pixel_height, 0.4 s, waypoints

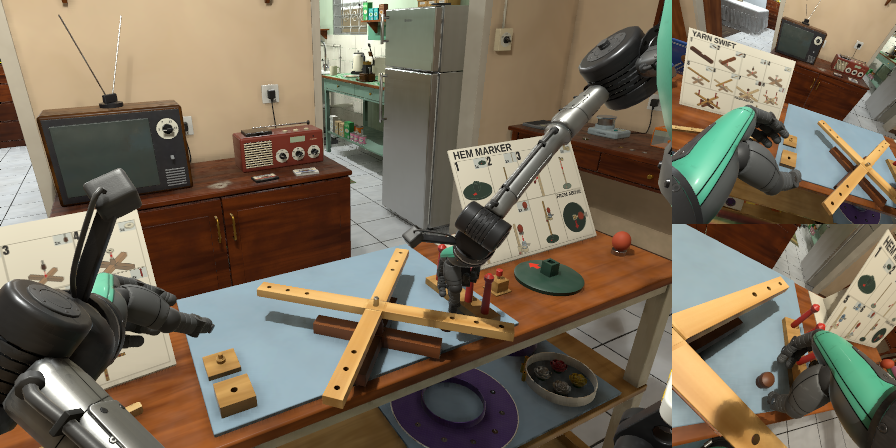R 205 473 722, 1 100 0, 5 0 100, 42, tips 15 18 124, 24 76 125, 7 76 125, -10 40 66, -21 39 59. L -164 268 388, 47 62 63, 80 0 -60, 48, tips 15 -15 124, 21 -78 125, 4 -78 125, -12 -79 122, -27 -81 109. Base. Camera 552, -1 40 92, 100 2 0

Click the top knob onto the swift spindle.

R447308054501500500499t500501500i500499500m500499500r500500500l500500500 L180313284500500500499t500500500i500500500m500500500r500500500 B500500500
